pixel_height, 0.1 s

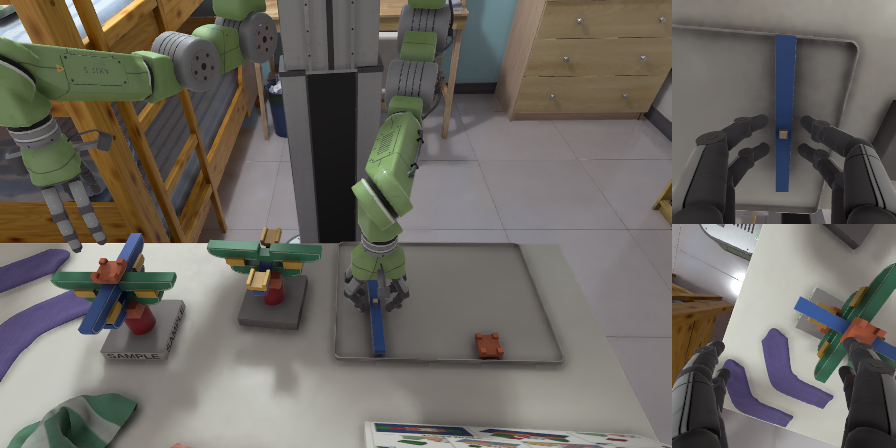R -445 462 526, 0 100 0, 44 0 -90, 126, tips 18 -74 147, 18 74 147, -18 74 147, -18 -74 147. L 59 643 471, 0 100 1, -100 0 -1, 33, tips 18 25 147, 18 -25 147, -18 -24 147, -18 25 147. Base. Camera 688, -2 69 73, 100 3 0

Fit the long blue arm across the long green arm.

R085213226i500500500m500500500 L374301033500500500493t500494500i500506500m500506500r500494500 B500500500
